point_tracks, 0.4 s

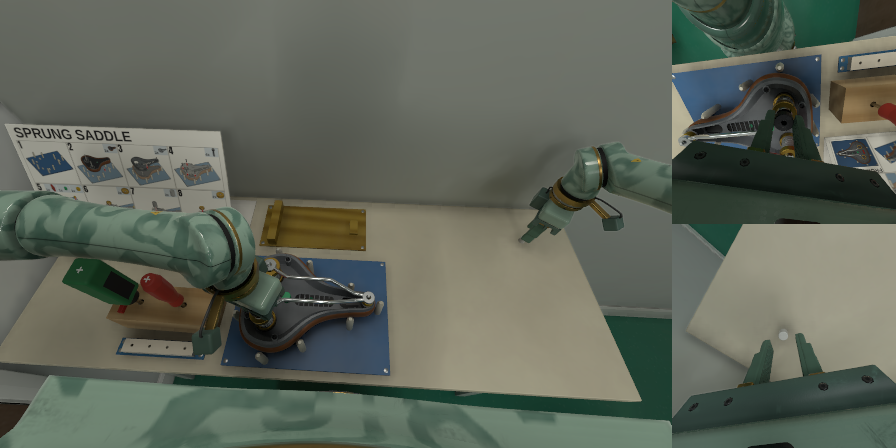R 458 17 684, -2 56 83, -63 64 -44, 33. L -134 141 491, 0 56 83, -92 -32 22, 26. Base. Camera 615, 0 -56 -83
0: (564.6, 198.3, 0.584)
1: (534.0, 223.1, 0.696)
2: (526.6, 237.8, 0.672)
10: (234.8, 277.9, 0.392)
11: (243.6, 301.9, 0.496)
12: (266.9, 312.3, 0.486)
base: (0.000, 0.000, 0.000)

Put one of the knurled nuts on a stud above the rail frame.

0: (564.6, 198.3, 0.584)
1: (534.0, 223.1, 0.695)
2: (526.6, 237.8, 0.672)
10: (236.3, 280.0, 0.395)
11: (246.7, 304.2, 0.498)
12: (265.9, 312.8, 0.490)
